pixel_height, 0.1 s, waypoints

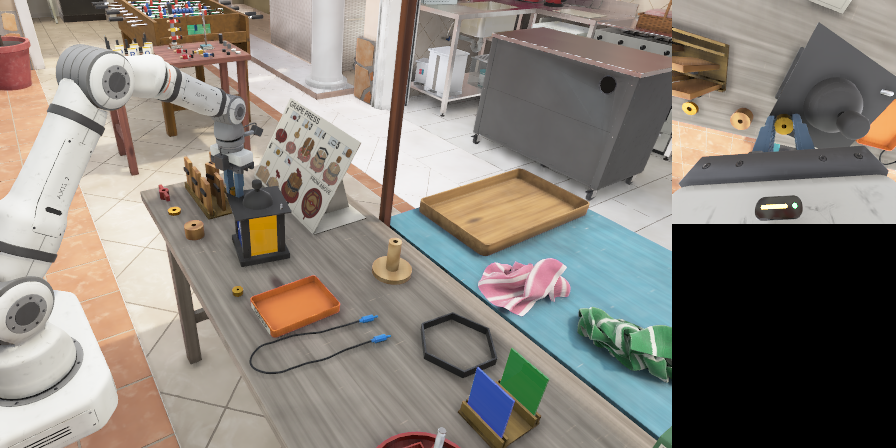R -244 639 1129, 1 100 0, 80 -1 -60, 24. Camera 810, 2 55 84, 100 -4 0

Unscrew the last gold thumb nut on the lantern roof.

R234189170500500500508
